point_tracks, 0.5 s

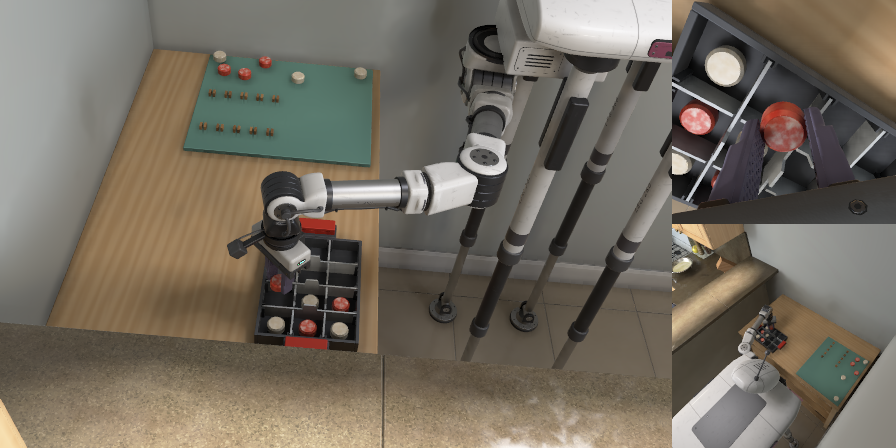R -106 105 1334, -8 67 73, -67 -58 46, 31. Base. Camera 1140, 8 -67 -74
0: (279.9, 236.8, 1.246)
1: (287.1, 287.6, 1.322)
2: (269.7, 270.7, 1.346)
base: (0.000, 0.000, 0.000)

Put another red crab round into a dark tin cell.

0: (280.2, 239.9, 1.250)
1: (287.0, 290.2, 1.327)
2: (270.1, 273.9, 1.350)
